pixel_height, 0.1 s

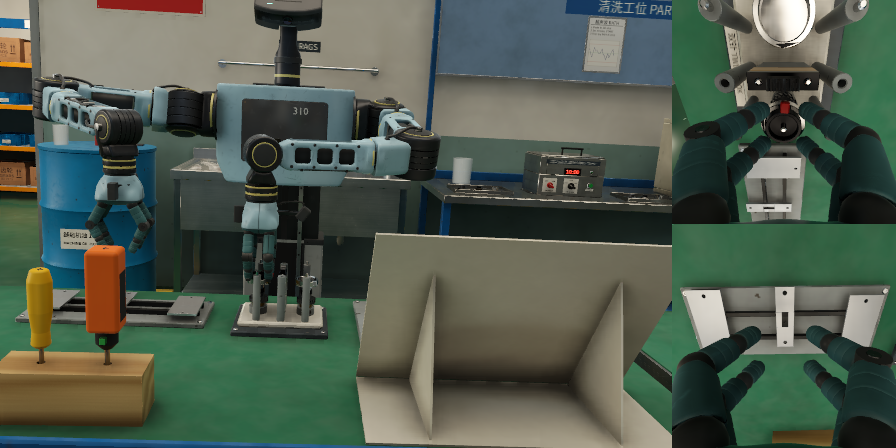R -397 289 1160, 0 100 0, 100 0 3, 39, tips 18 -28 131, 19 27 131, -19 27 131, -19 -27 131. L -128 321 1131, 0 100 0, 3 0 -100, 24, tips 19 20 131, 19 -20 131, -19 -20 131, -19 20 131. Base. Camera 415, 1 19 98, 100 -5 0

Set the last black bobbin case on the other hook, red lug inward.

R120242126500500500501t500500500i500501500m500501500r500500500 L260260112500500500504t500502500i500498500m500498500r500502500 B500500500
